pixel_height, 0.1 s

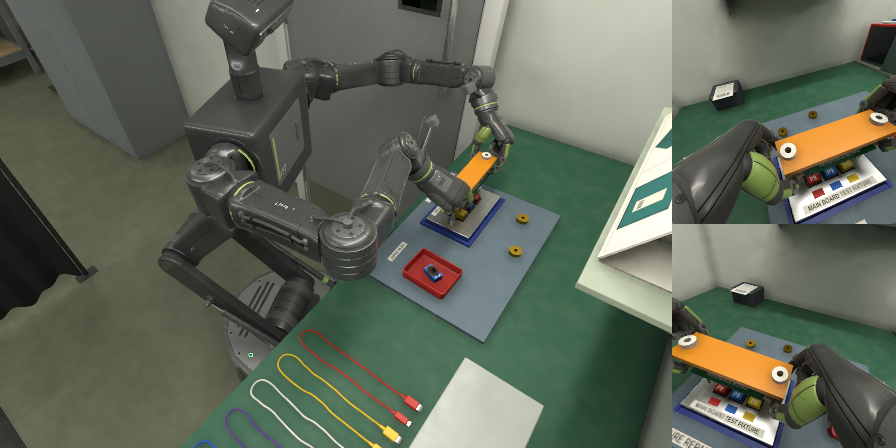R 256 690 736, 29 88 37, 78 0 -63, 23, tips 15 20 124, 16 71 126, 6 45 63, -10 42 56, -22 42 51. L 358 687 863, -30 88 -36, -78 0 63, 24, tips 15 -19 124, 15 -71 125, 6 -45 62, -10 -43 55, -22 -42 50. Base. Camera 804, -3 72 70, 100 4 0

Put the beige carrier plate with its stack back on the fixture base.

R454202107500500500485t501514497i502485497m500500500r500500500l500500500 L484167109500500500485t501486497i502514497m500500500r500500500l500500500 B500500500
